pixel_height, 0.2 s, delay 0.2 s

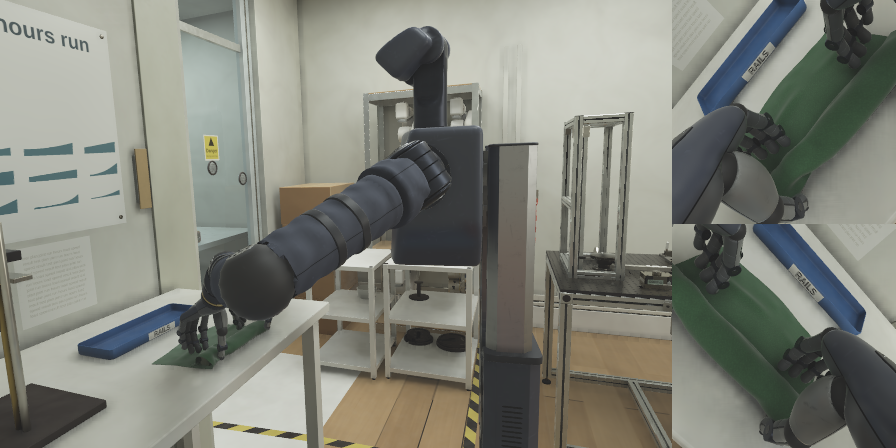R -220 391 1041, 0 100 0, -99 0 15, 54, tips 15 12 125, 21 81 126, 4 81 125, -13 82 121, -27 83 109. L -284 393 900, 0 100 0, 75 0 -66, 54, tips 15 -12 124, 21 -81 126, 4 -81 125, -13 -81 122, -27 -83 109. Base. Camera 421, -1 14 99, 100 4 0

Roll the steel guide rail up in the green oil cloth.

R242308063500500500501t500500500i500500500m500500500r500500500l500499500 L200332062500500500501t500500500i500500499m500500501r500500500l500500500 B500500500
